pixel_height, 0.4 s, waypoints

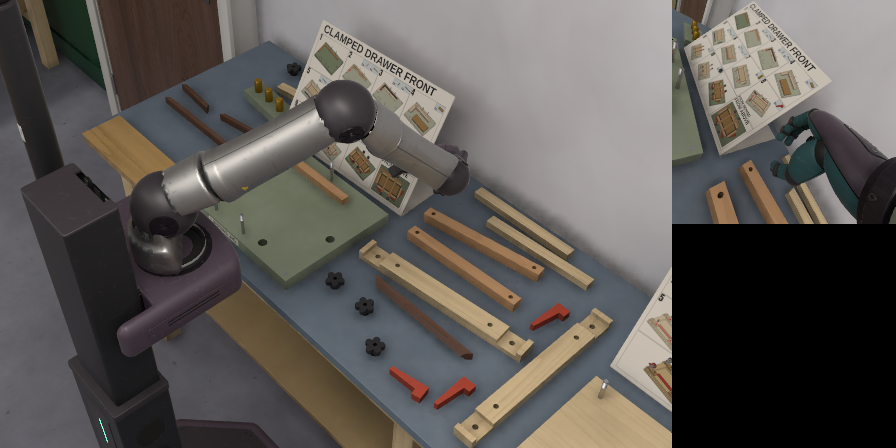R 213 1294 1419, 3 96 29, 10 -30 95, 32, tips 15 23 124, 24 70 126, 6 71 125, -10 40 66, -21 39 60. Base. Camera 1440, 0 71 70, 100 0 0

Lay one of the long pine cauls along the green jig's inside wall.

R487192083492557503501t500501500i500499500m500500500l500500500
